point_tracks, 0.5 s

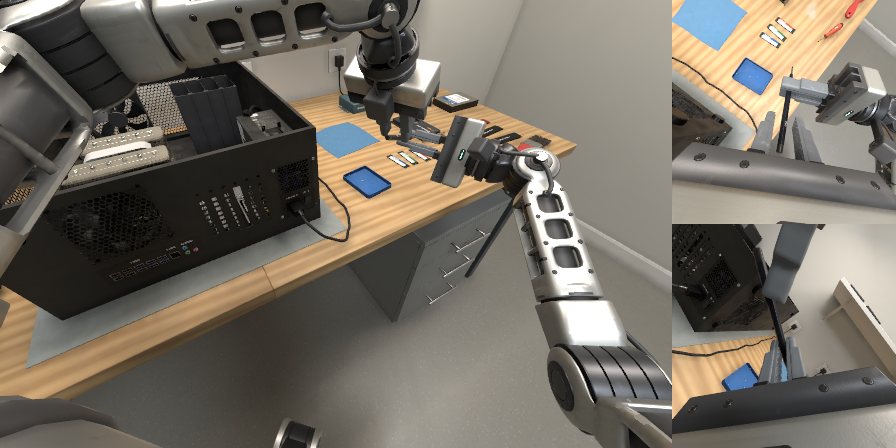R 130 -162 498, -83 -40 39, 22 -88 -42, 8. L 98 -153 433, 27 30 91, 83 40 -38, 26. Camera 409, 0 -70 -72
0: (470.5, 155.5, 0.452)
1: (402.1, 144.1, 0.504)
2: (407.1, 128.7, 0.492)
10: (388.2, 67.9, 0.324)
11: (408.1, 133.0, 0.425)
12: (382.3, 125.6, 0.442)

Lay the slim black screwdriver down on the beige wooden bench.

0: (470.7, 155.2, 0.452)
1: (398.8, 154.3, 0.512)
2: (410.9, 117.2, 0.484)
10: (388.9, 67.3, 0.323)
11: (401.2, 130.9, 0.429)
12: (389.9, 127.7, 0.437)
